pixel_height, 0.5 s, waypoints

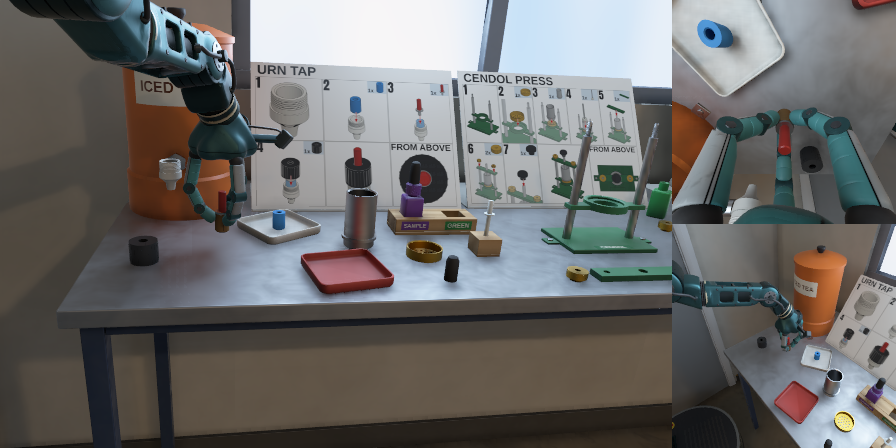R -161 279 801, -2 100 0, -36 0 -93, 16, tips 0 -15 152, 14 8 152, -15 9 152. Base. Camera 334, 2 34 94, 100 -5 0

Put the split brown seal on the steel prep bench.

R222228028501500500485t500511495i486492492m513492493 B500500500
